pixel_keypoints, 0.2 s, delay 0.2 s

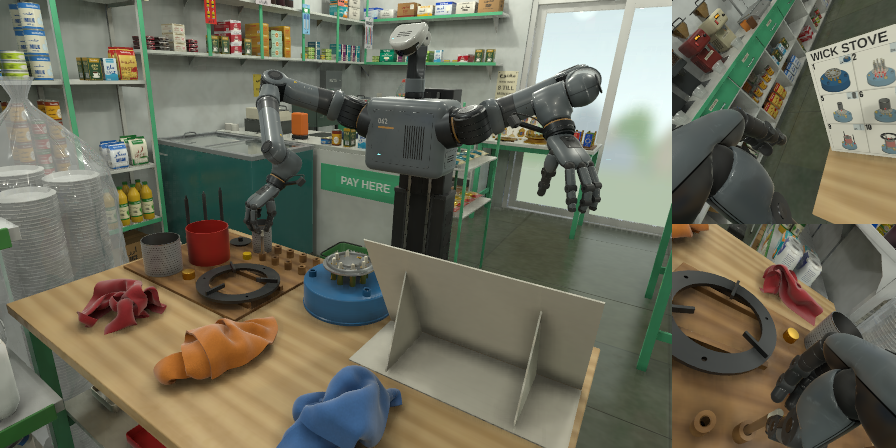R -230 13 1339, -2 94 33, -82 18 -55, 13, tips 17 32 123, 25 61 124, 6 63 124, -13 41 67. L 484 -57 935, -2 94 33, -18 -33 93, 96, tips 17 13 122, 29 -106 123, 6 -107 125, -18 -107 121. Camera 579, 2 -94 -33

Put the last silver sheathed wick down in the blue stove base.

R424453503428509500423510505t500506500i500495500m500493500r500500500 L731377500
